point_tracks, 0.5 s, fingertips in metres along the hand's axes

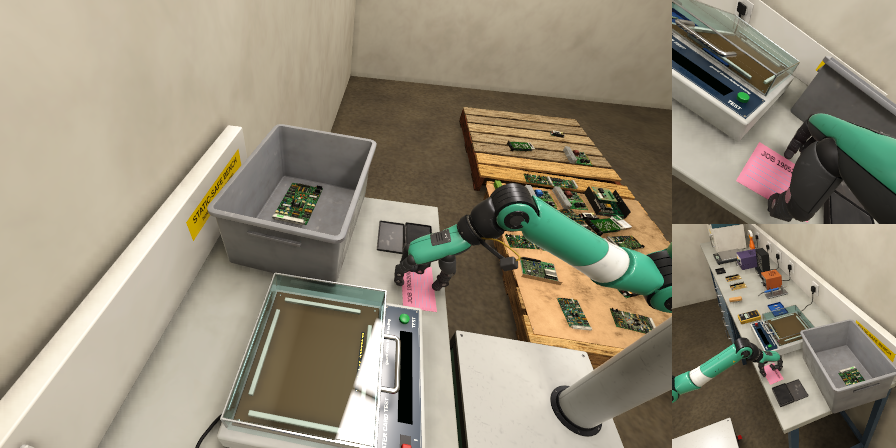R 195 137 777, -4 71 70, -99 -11 5, 41, tips 22 16 153, 21 100 154, 9 55 93. Camera 652, 4 -71 -70
0: (430.5, 247.3, 0.693)
1: (431.1, 282.7, 0.775)
2: (404.8, 279.6, 0.778)
3 thumb: (0.022, 0.016, 0.153)
4 index: (0.021, 0.100, 0.154)
5 middle: (0.009, 0.055, 0.093)

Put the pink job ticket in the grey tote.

0: (430.3, 248.0, 0.694)
1: (429.1, 283.1, 0.777)
2: (406.4, 280.4, 0.780)
3 thumb: (0.021, 0.020, 0.153)
4 index: (0.022, 0.096, 0.154)
5 middle: (0.009, 0.055, 0.092)
